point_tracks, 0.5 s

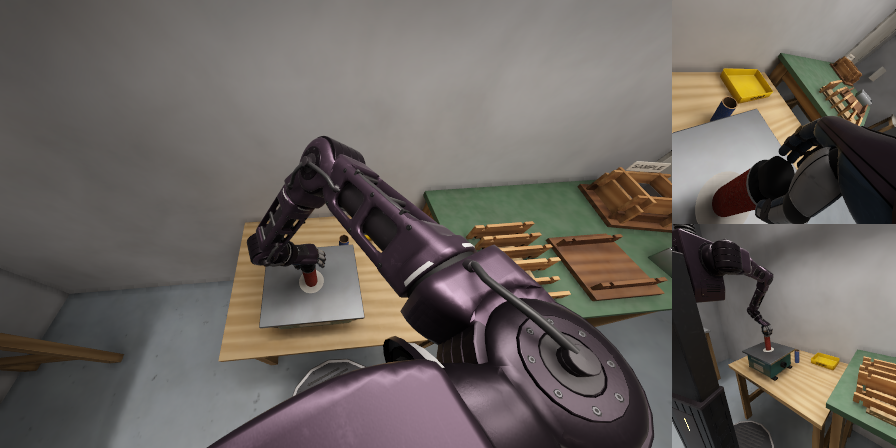R -86 118 687, 0 60 80, 90 -35 27, 50, tips 13 8 104, 18 71 105, 3 71 105, -11 71 102, -23 73 92. Base. Head -25 53. Camera 929, 0 -60 -80
0: (302.5, 240.5, 0.591)
1: (296.3, 266.1, 0.677)
2: (317.5, 257.0, 0.696)
3: (0.013, 0.008, 0.104)
4: (0.018, 0.071, 0.105)
5: (0.003, 0.071, 0.105)
6: (-0.011, 0.071, 0.102)
7: (-0.023, 0.073, 0.092)
base: (0.000, 0.000, 0.000)
head: (-0.434, 0.929)

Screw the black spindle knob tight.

0: (302.2, 240.6, 0.591)
1: (305.6, 272.3, 0.666)
2: (307.9, 251.7, 0.708)
5: (0.003, 0.072, 0.105)
7: (-0.023, 0.073, 0.091)
